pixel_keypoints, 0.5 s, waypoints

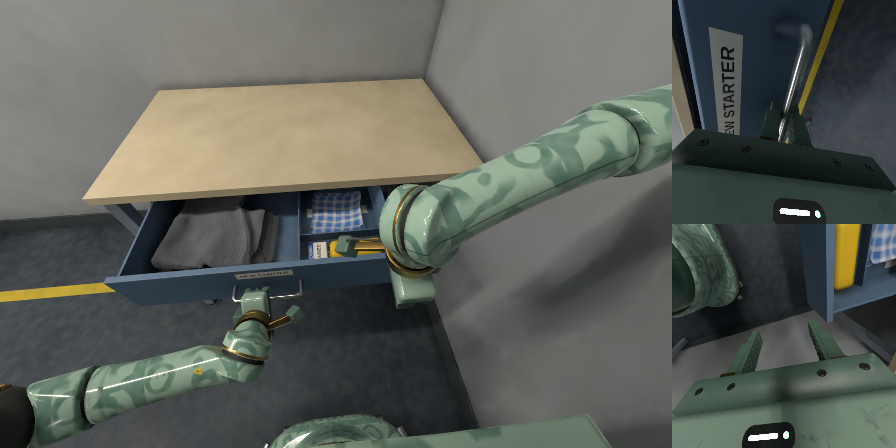R 109 101 446, 8 49 87, -9 -87 49, 65. L -169 173 624, -8 -20 98, 7 98 21, 12. Base. Head -6 52. Camera 1282, 0 -62 -78

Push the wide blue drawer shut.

R572546502 L426531703435518666434508671 B500500500
